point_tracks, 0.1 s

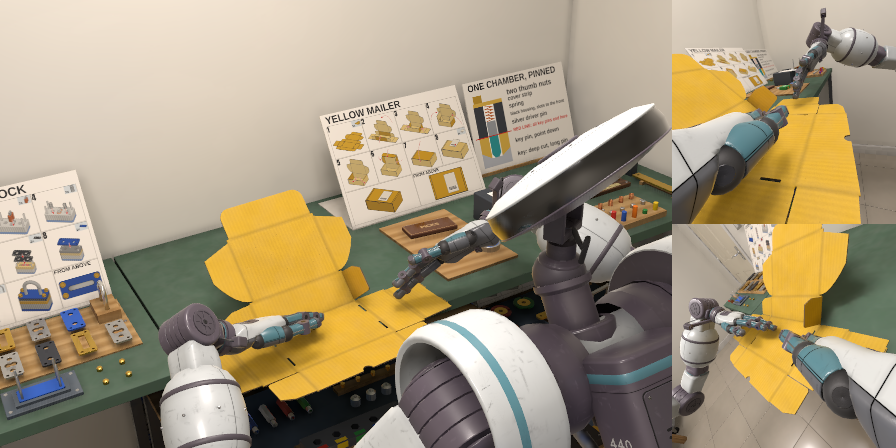R 235 133 1673, -14 81 -57, -86 18 47, 35, tips 73 128 92, 38 177 119, 6 189 126. L -81 285 1614, 51 77 39, -42 62 -66, 29, tips 73 -128 92, 37 -177 119, 4 -177 138. Base. Camera 1849, -5 -89 -45
0: (455.2, 240.3, 1.741)
1: (464.6, 287.2, 1.660)
2: (439.3, 291.2, 1.685)
3: (0.073, 0.128, 0.092)
4: (0.038, 0.177, 0.119)
5: (0.006, 0.189, 0.126)
10: (259.7, 325.3, 1.567)
11: (287.6, 378.9, 1.598)
12: (299.0, 360.5, 1.631)
13: (0.073, -0.128, 0.092)
14: (0.037, -0.177, 0.119)
15: (0.004, -0.177, 0.138)
base: (0.000, 0.000, 0.000)

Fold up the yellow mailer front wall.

0: (475.7, 248.2, 1.727)
1: (485.9, 301.4, 1.663)
2: (458.9, 301.5, 1.682)
3: (0.072, 0.128, 0.092)
4: (0.038, 0.177, 0.120)
5: (0.006, 0.190, 0.125)
10: (262.5, 315.8, 1.570)
11: (296.6, 370.6, 1.577)
12: (307.1, 352.6, 1.619)
13: (0.073, -0.128, 0.091)
15: (0.006, -0.187, 0.128)
